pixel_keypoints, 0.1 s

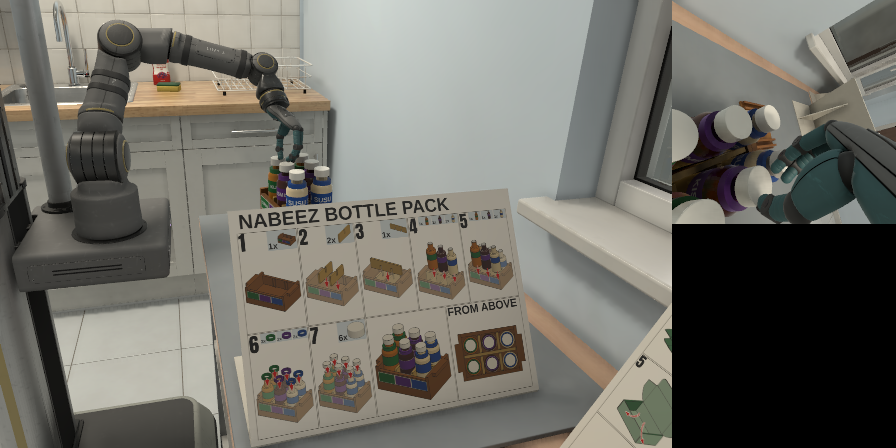R -114 -157 1254, -15 97 16, 75 22 -62, 22, tips 13 22 105, 18 56 106, 3 56 105. Base. Camera 540, 2 -92 -39

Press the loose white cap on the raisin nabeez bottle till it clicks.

R457321501445398500455400503t500504500i500497499m500497500
